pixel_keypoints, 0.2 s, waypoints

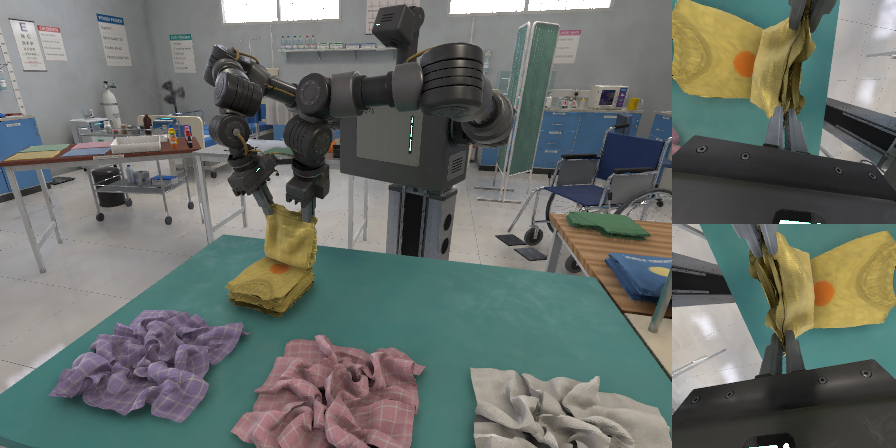R -164 -39 924, 33 79 51, -40 61 -69, 7. L -64 -20 878, -5 72 69, 46 -60 66, 5. Base. Camera 1277, 0 -93 -37

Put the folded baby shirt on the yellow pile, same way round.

R408418495435474497427487491 L470431492471488491468495496 B500500500
